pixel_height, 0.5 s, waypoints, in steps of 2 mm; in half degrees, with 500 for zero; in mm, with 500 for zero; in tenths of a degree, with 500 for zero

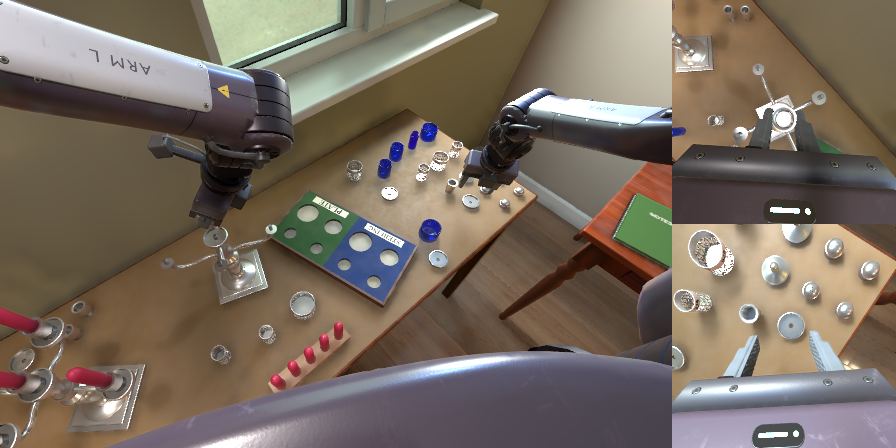R 367 634 542, 8 97 24, 95 0 -30, 62. L -230 457 325, -50 86 6, 13 0 99, 26. Base. Camera 1498, 0 83 55, 100 0 0

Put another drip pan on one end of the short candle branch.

R478186424500508500500 L220220514500498500490 B500500500
